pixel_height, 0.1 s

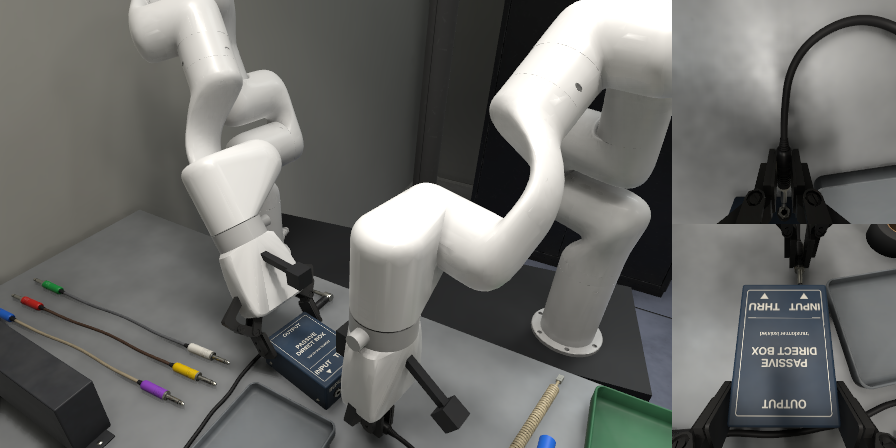R -71 512 505, 43 81 -39, -67 0 -75, 85. L 49 516 370, 0 100 0, -67 0 -75, 13. Camera 557, 0 54 84, 100 0 0

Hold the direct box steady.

R289330045500500500487 L372409042500500500487
